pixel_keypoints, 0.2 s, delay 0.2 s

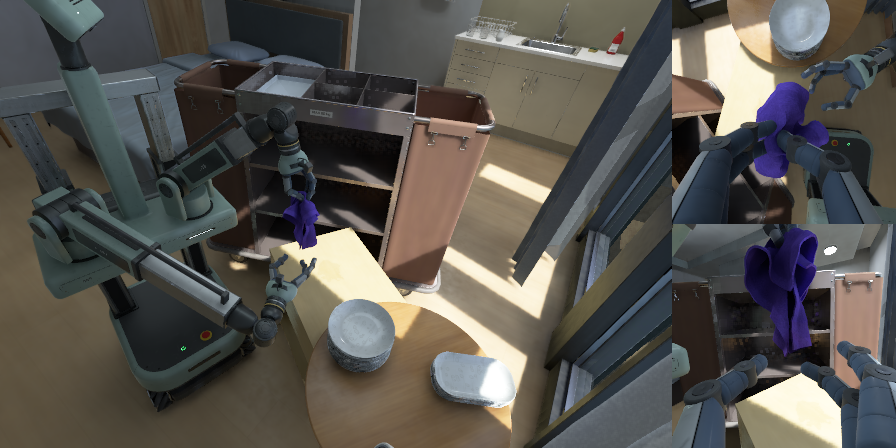R -134 113 1058, 22 -72 66, 97 19 -13, 56, tips 0 -27 145, 12 66 148, -12 26 147. L -105 -81 1015, 14 81 57, -76 46 -46, 0, tips 0 -1 143, 12 -16 146, -12 -21 145. Camera 1594, 6 -76 -64

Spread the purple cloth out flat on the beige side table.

R445599504444547504470555503t500499500i500508499m500500500 L456404500463460502466457498t500475482i500521491m500519494
